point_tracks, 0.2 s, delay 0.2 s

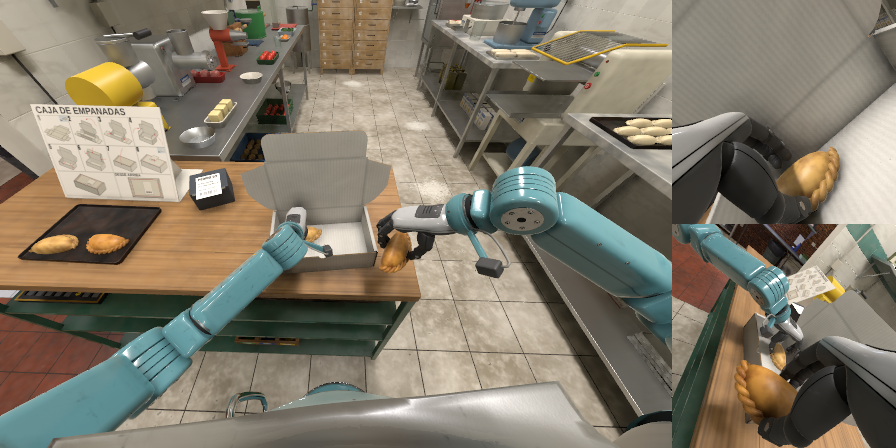R 128 50 465, -9 60 79, -86 -45 25, 42, tips 14 18 124, 21 75 125, 4 75 126. L -101 20 664, -3 37 93, 9 93 -36, 47, tips 15 -15 124, 21 -77 125, 4 -77 125. Base. Camera 557, 0 -65 -76
0: (419.2, 209.5, 0.370)
1: (410.8, 254.4, 0.457)
2: (383.4, 240.2, 0.472)
3: (0.014, 0.018, 0.124)
4: (0.021, 0.075, 0.125)
5: (0.004, 0.075, 0.126)
10: (295.7, 213.2, 0.552)
11: (301.4, 240.5, 0.652)
12: (300.7, 219.4, 0.676)
13: (0.015, -0.015, 0.124)
14: (0.021, -0.077, 0.125)
15: (0.004, -0.077, 0.125)
base: (0.000, 0.000, 0.000)

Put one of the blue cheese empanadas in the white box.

0: (390.1, 195.4, 0.409)
1: (381.0, 235.3, 0.503)
2: (366.6, 221.2, 0.519)
3: (0.015, 0.027, 0.123)
4: (0.021, 0.069, 0.124)
5: (0.004, 0.071, 0.125)
10: (291.3, 190.7, 0.498)
11: (298.4, 227.0, 0.594)
12: (297.5, 199.3, 0.624)
13: (0.015, -0.008, 0.124)
14: (0.021, -0.086, 0.125)
15: (0.004, -0.086, 0.125)
